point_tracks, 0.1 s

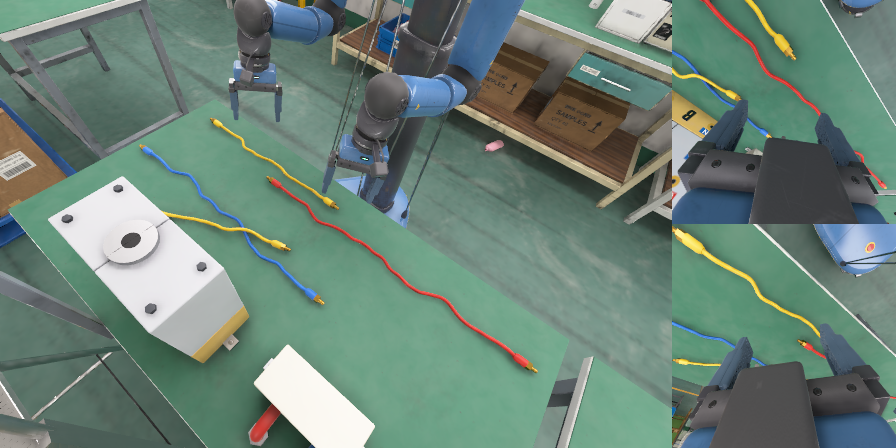R -206 -286 798, -15 65 74, 97 -3 22, 94. L 27 -75 685, -27 66 71, 96 20 18, 94. Base. Camera 663, 8 -54 -84
0: (254.1, 65.9, 0.709)
1: (233.3, 112.2, 0.785)
2: (278.3, 114.5, 0.811)
10: (365.2, 145.1, 0.600)
11: (371.0, 195.4, 0.695)
12: (322.4, 184.1, 0.675)
base: (0.000, 0.000, 0.000)

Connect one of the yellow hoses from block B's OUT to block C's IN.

0: (253.1, 66.5, 0.709)
1: (232.5, 112.8, 0.785)
2: (277.5, 115.0, 0.811)
10: (363.9, 145.6, 0.600)
11: (370.1, 195.8, 0.695)
12: (321.5, 184.6, 0.675)
base: (0.018, -0.010, 0.043)
